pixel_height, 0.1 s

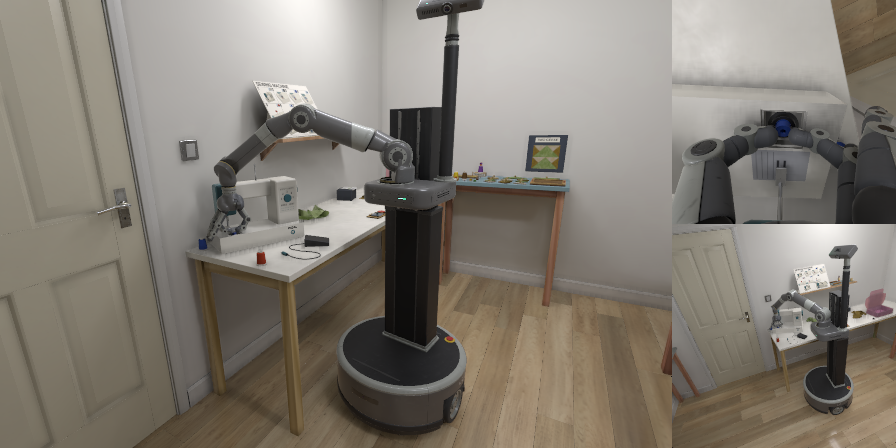R -465 454 1533, 0 100 0, -84 0 -54, 12, tips 0 -20 158, 30 110 169, 0 16 160, -30 100 174. Base. Camera 533, -1 27 96, 100 3 0

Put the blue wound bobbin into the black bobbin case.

R233232076500500500488t500503498i500501499m500495498r500500500 B500500500
